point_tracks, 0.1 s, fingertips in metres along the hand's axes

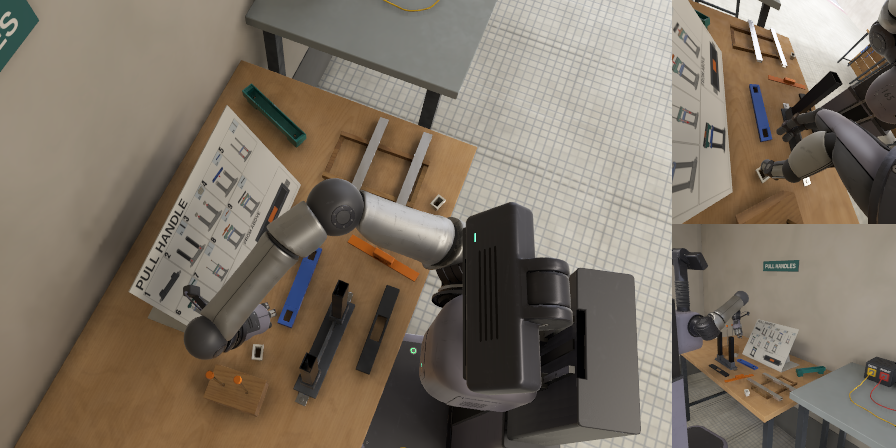R -171 180 1195, -27 20 94, 91 -26 32, 39, tips 13 14 104, 20 66 105, 5 66 105, -8 34 56. Base. Camera 1349, 1 -37 -93
0: (255.3, 312.6, 1.082)
1: (231.3, 321.7, 1.186)
2: (260.7, 312.1, 1.204)
3 thumb: (0.013, 0.014, 0.104)
4 index: (0.020, 0.066, 0.105)
5 middle: (0.005, 0.066, 0.105)
6 ring: (-0.008, 0.034, 0.056)
base: (0.000, 0.000, 0.000)

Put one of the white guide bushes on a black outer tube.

0: (251.2, 322.1, 1.116)
1: (233.6, 331.2, 1.224)
2: (265.0, 326.1, 1.236)
3 thumb: (0.013, 0.012, 0.104)
4 index: (0.020, 0.067, 0.105)
5 middle: (0.005, 0.067, 0.105)
